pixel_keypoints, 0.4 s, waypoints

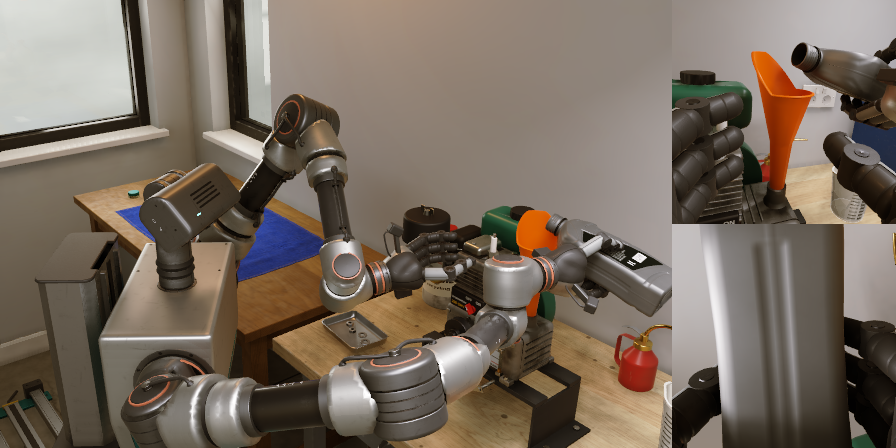R 486 68 1304, 88 -10 47, -20 81 55, 53, tips 0 -35 145, 23 36 146, 0 36 146, -23 36 146. L 229 59 1370, 94 -25 22, 30 37 -88, 51, tips 0 35 145, 23 -34 146, 0 -34 146, -23 -34 146. Base. Camera 1060, 0 -92 -40

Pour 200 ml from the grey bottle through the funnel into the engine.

R719567498775533501763572494t500526492i500484497m500483496r500486498 L560570500628557498610533502t500500500i500500500m500500500r500500500 B500500500
